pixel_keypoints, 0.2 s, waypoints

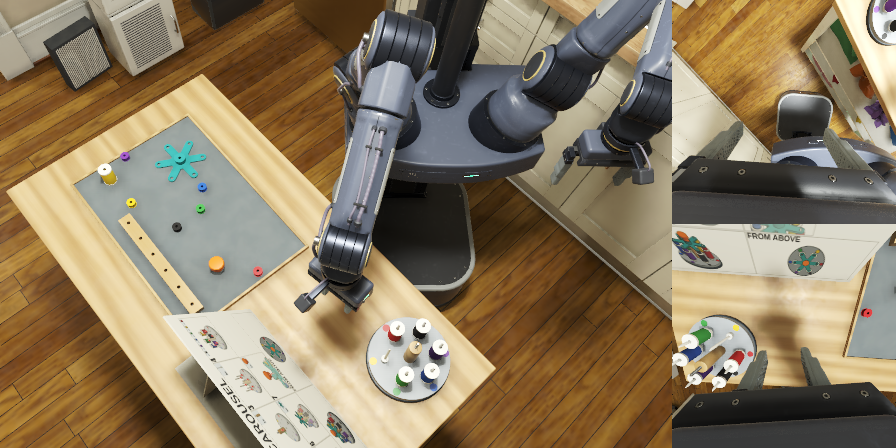R 4 139 1072, -4 45 89, -77 -58 26, 45. L 472 -87 1068, -5 45 89, -100 -1 -5, 110. Base. Camera 1185, 5 -45 -89

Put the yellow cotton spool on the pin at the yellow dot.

R476549517488601515463571515 L779374500715429500782430500 B500500500
